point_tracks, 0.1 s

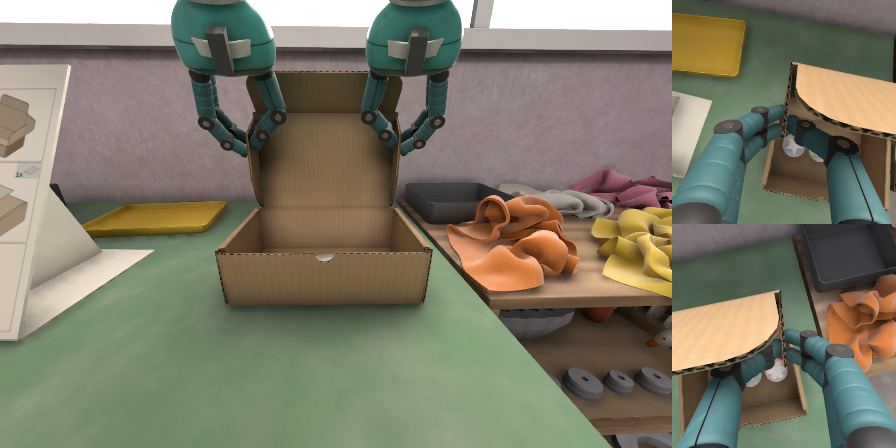R 84 -114 336, 8 57 82, 99 5 -13, 0, tips 0 -8 145, 12 7 147, -12 7 146. L -115 -111 330, -9 57 82, 99 -7 16, 0, tips 0 8 144, 12 -6 146, -12 -7 146. Base. Head 0 22. Camera 1051, 0 -93 -37
0: (413.2, 31.2, 0.239)
1: (390.0, 138.2, 0.338)
2: (405.2, 138.3, 0.335)
3: (0.000, -0.008, 0.145)
4: (0.012, 0.007, 0.147)
5: (-0.012, 0.007, 0.146)
10: (222.8, 30.0, 0.232)
11: (255.9, 139.0, 0.332)
12: (240.1, 139.3, 0.329)
13: (0.000, 0.008, 0.144)
14: (0.012, -0.006, 0.146)
15: (-0.012, -0.007, 0.146)
base: (0.000, 0.000, 0.000)
head: (-0.001, 0.380)

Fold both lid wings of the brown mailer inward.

0: (414.6, 33.4, 0.231)
1: (389.4, 140.7, 0.332)
2: (404.9, 141.0, 0.329)
3: (0.000, 0.007, 0.137)
4: (0.012, -0.007, 0.140)
5: (-0.012, -0.004, 0.141)
10: (221.3, 35.6, 0.227)
11: (255.9, 143.1, 0.328)
12: (239.8, 143.5, 0.325)
13: (0.000, -0.006, 0.137)
14: (0.012, 0.005, 0.141)
15: (-0.012, 0.006, 0.141)
head: (0.002, 0.381)
